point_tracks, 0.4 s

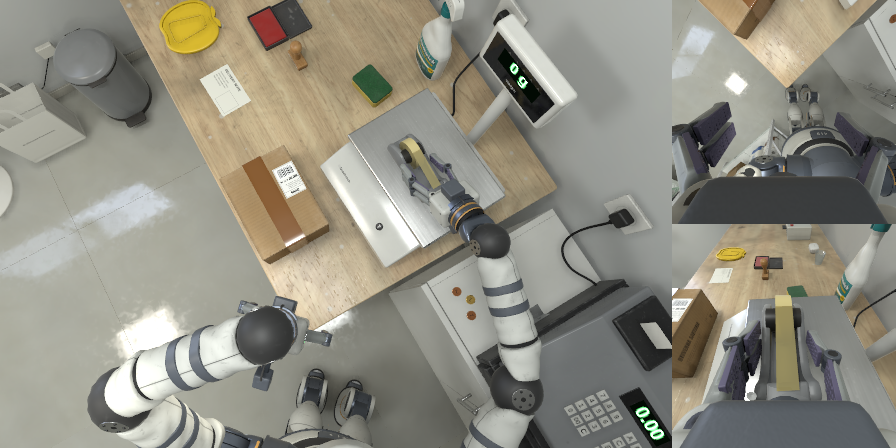R 183 -119 911, -40 -66 64, 89 -46 9, 58. L -85 178 747, 0 19 98, 96 26 -5, 120. Camera 1049, 0 -19 -98
0: (453.1, 202.5, 0.835)
1: (404.8, 175.4, 0.908)
2: (436.5, 159.2, 0.915)
10: (276.9, 328.6, 0.630)
11: (324.7, 335.5, 0.744)
12: (248.1, 313.8, 0.751)

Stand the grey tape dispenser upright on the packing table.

0: (442.1, 216.1, 0.829)
1: (396.1, 186.6, 0.902)
2: (424.4, 172.1, 0.908)
10: (264.1, 323.1, 0.653)
11: (303.5, 323.6, 0.769)
12: (251.9, 304.5, 0.775)
